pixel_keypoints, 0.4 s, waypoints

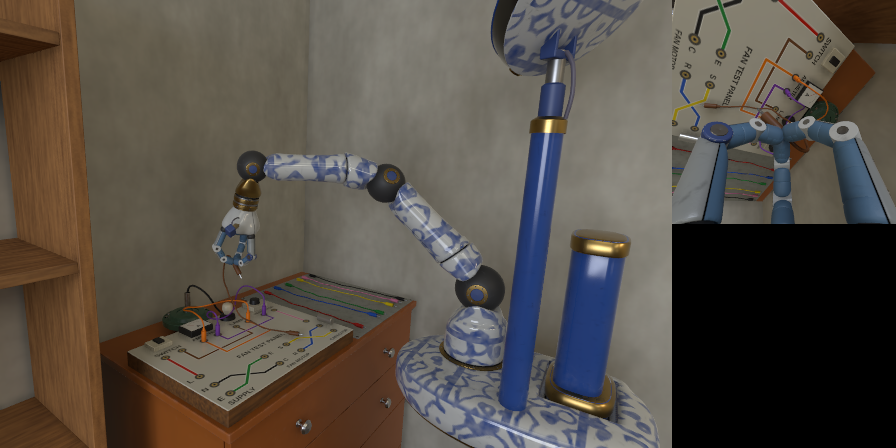R -258 99 988, -25 93 27, -81 -35 47, 1, tips 0 -9 130, 8 2 133, -8 2 133. Base. Camera 1439, 4 -98 -18

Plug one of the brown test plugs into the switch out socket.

R366572455350630471347624464t500502499i491497493m510497493 B500500500
